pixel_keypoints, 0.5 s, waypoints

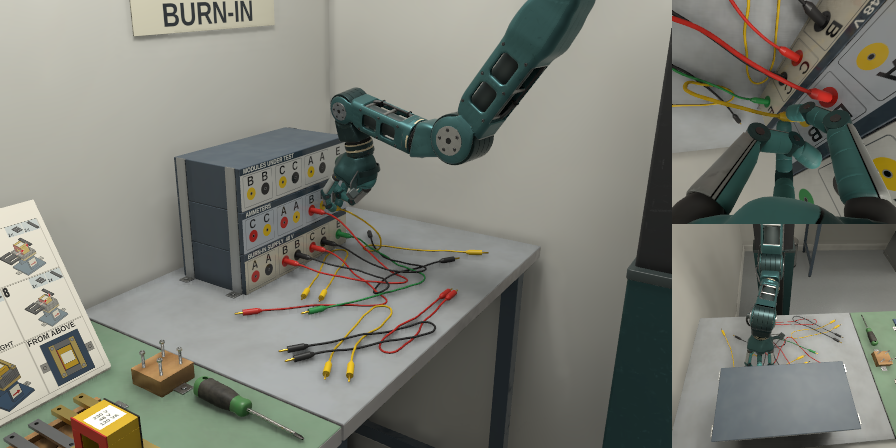R 5 -39 1497, -33 67 66, -74 -62 26, 19, tips 0 30 106, 10 6 150, -11 6 150. Base. Camera 1441, -1 -94 -34

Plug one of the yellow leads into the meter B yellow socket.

R516413504506481503490463504t500500501i479488484m521488484 B500500500
